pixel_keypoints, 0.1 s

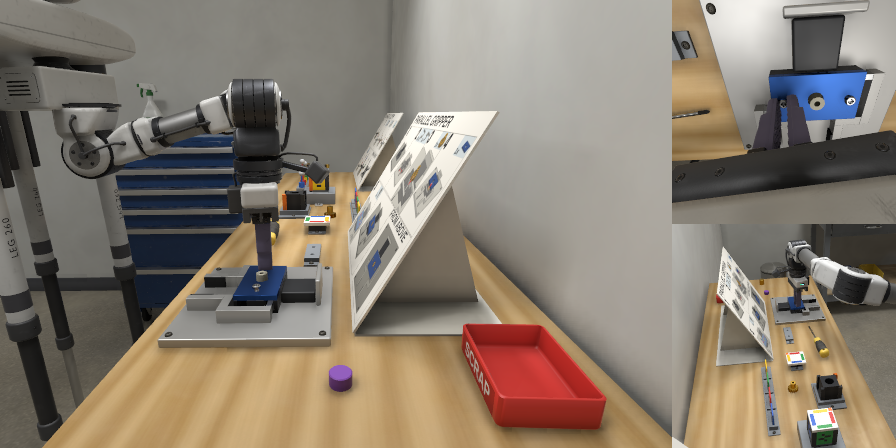R -107 54 574, 1 96 27, 17 27 -95, 9. Base. Camera 1065, -1 -96 -28

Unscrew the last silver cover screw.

R424434497426549486433555508 B500500500
